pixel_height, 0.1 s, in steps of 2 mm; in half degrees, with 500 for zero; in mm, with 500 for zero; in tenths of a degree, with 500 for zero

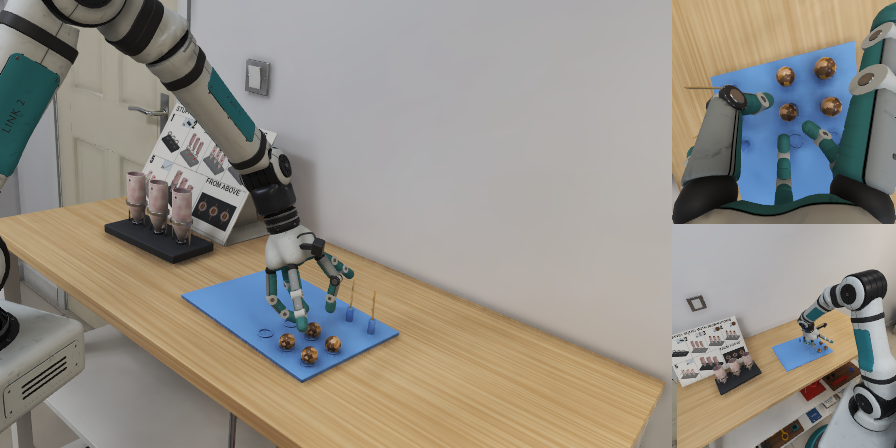R 10 487 911, 40 90 -15, -85 43 31, 50, tips 0 -33 147, 112 -36 130, 19 27 147, -20 26 147, -113 -36 129. Base. Camera 1372, 4 34 94, 99 -11 0

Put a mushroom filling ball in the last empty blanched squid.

R311312437500500500497t500503500i501499499m499498500r502498500l500500500 B500500500
